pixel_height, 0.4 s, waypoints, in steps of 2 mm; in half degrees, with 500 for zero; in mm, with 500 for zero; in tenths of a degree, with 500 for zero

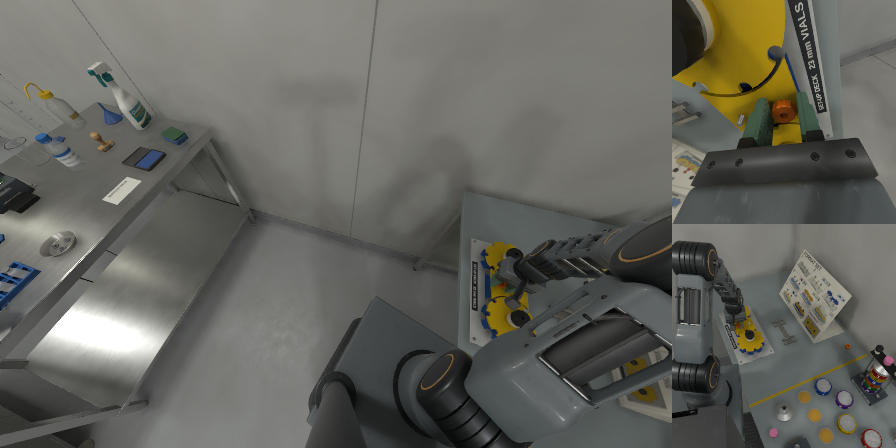R 502 672 197, 0 100 0, -87 0 49, 31. Base. Camera 1600, 0 86 52, 100 0 0

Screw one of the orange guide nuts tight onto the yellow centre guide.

R502282465500399500510 B500500500
